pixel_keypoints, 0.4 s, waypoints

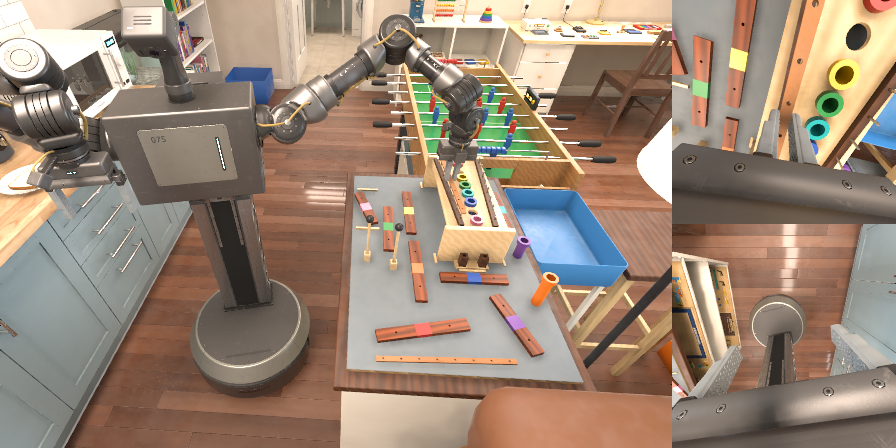R -487 -30 757, 0 74 67, -99 11 -12, 110. L 368 -153 1172, 0 74 67, 100 0 0, 13. Base. Camera 866, 0 -74 -67

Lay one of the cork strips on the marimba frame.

R238403500 L621380500616429502609429501 B500500500
